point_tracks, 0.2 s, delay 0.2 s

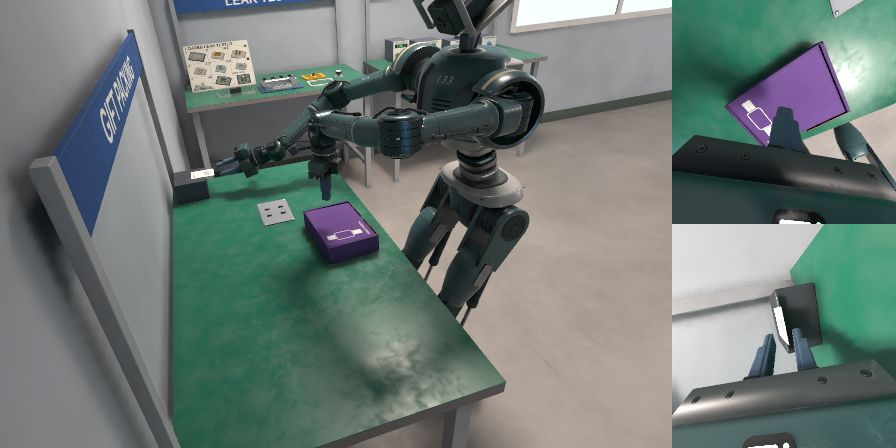R -411 -199 1565, -95 30 10, 30 76 58, 25. L -28 -80 1222, 3 85 52, 40 -48 78, 0. Base. Camera 718, -6 -85 -53
0: (251.8, 157.4, 1.553)
1: (218.0, 162.7, 1.552)
2: (223.7, 173.1, 1.578)
10: (323.4, 154.6, 1.159)
11: (326.7, 193.0, 1.229)
12: (323.7, 196.1, 1.214)
base: (0.000, 0.000, 0.000)

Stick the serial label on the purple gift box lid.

0: (243.3, 160.2, 1.557)
1: (210.1, 166.2, 1.559)
2: (215.0, 174.9, 1.581)
10: (323.3, 154.7, 1.159)
11: (326.6, 193.1, 1.229)
12: (323.6, 196.2, 1.214)
